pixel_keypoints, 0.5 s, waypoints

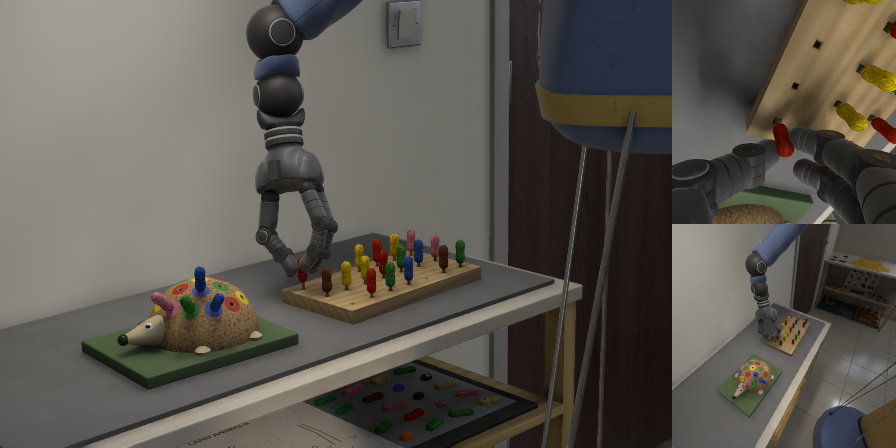R -57 56 1722, 13 98 -13, 89 -17 -43, 8, tips 0 -14 177, 15 13 178, -15 19 178. Base. Camera 1357, -3 -97 -25

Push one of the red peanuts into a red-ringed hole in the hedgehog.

R460402443453524451465524454t500510496i500486495m500500500 B500500500
